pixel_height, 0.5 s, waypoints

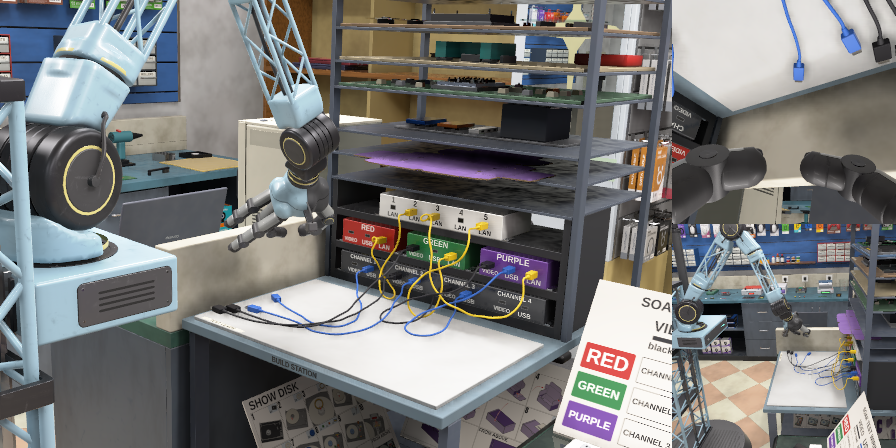R -78 396 1613, -13 78 62, -96 5 -27, 22, tips 0 -24 158, 30 124 157, 0 21 160, -30 124 157. Base. Camera 579, 1 23 97, 100 -3 0

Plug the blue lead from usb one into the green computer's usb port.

R280258114482464505501t500500500i500499501m500500500r500500500 B500500500
